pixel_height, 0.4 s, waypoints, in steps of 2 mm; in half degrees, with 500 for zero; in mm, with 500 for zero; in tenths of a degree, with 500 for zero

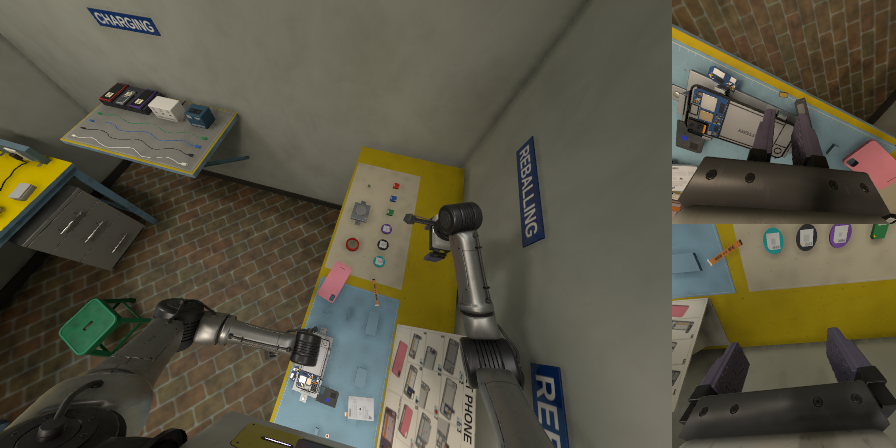R 300 659 257, -1 100 1, 19 -1 98, 94. L -115 861 -36, -20 98 0, 1 0 100, 23. Base. Camera 1799, 0 90 44, 100 0 0

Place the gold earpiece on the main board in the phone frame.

L295345446501499541500 B500500500
